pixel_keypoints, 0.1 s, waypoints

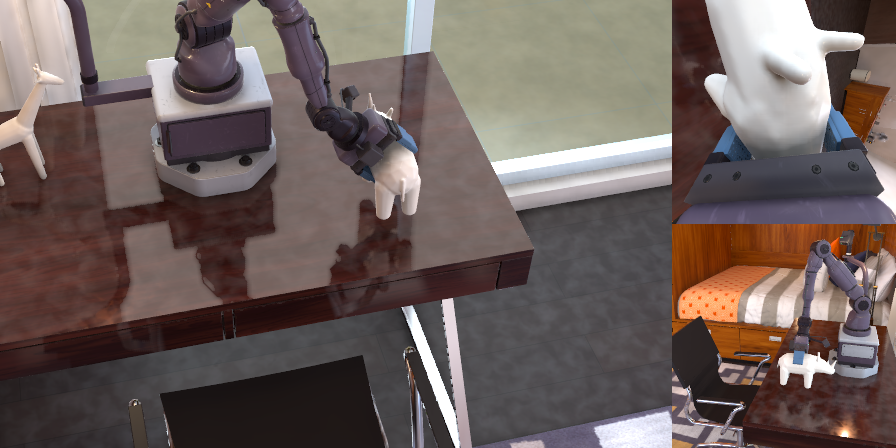R 98 -117 1992, 66 38 65, 71 -61 -35, 77. Camera 1470, 2 -70 -72

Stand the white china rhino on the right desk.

R509354499536421498571376499
